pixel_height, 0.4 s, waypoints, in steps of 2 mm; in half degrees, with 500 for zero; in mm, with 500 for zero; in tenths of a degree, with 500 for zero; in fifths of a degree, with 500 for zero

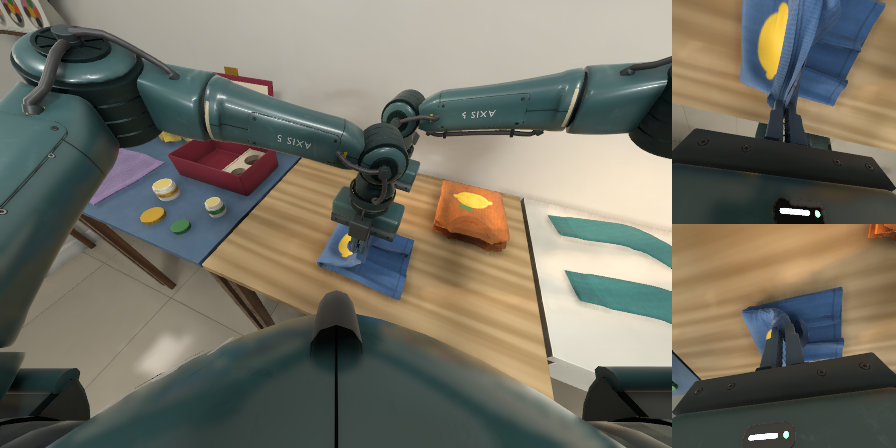R 103 368 391, -5 100 3, 91 6 -41, 6. L 46 368 264, -6 100 2, 92 6 -40, 4. Base. Head 0 49. Camera 1288, 0 75 66, 100 0 0

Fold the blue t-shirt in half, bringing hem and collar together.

R385208454503500509501 L366252454504500508496 B500500500
